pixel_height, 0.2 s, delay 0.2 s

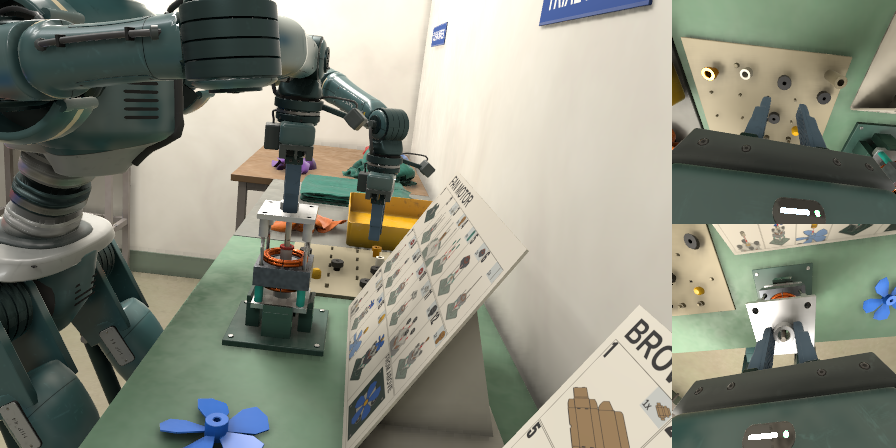R -46 212 861, 0 100 1, 9 1 -100, 27. L 112 318 1121, 1 100 -1, -16 0 -99, 37. Base. Camera 421, 3 27 96, 99 -11 0

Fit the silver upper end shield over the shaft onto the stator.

R289206201500500500473 L375230103 B500500500
